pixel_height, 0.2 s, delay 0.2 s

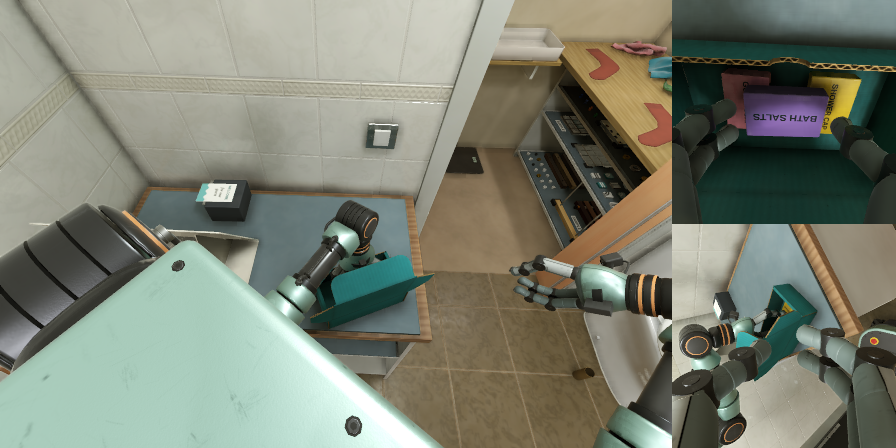R 353 523 249, -59 66 46, 51 75 -41, 21, tips 0 -19 146, 12 18 147, -12 19 147. L 55 739 345, 5 99 -13, 94 0 34, 77, tips 0 48 146, 12 -47 147, -12 -46 147. Base. Head 38 54. Camera 805, 0 81 59, 100 0 0

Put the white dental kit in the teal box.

R522278283500500500501t500500500i500500500m500500500 L340266114502514499501t500500500i500500500m500500500 B500500500
